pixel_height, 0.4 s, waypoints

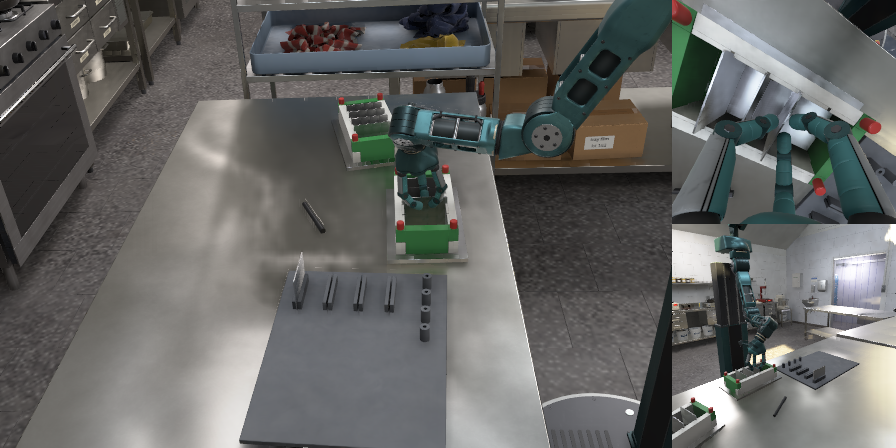R 138 870 1385, 17 98 5, -5 6 -100, 16, tips 0 -16 153, 14 8 152, -14 8 152. Base. Camera 953, -4 55 83, 100 6 0

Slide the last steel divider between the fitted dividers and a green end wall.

R414189123502484502514t500493500i506504500m494504500 B500500500
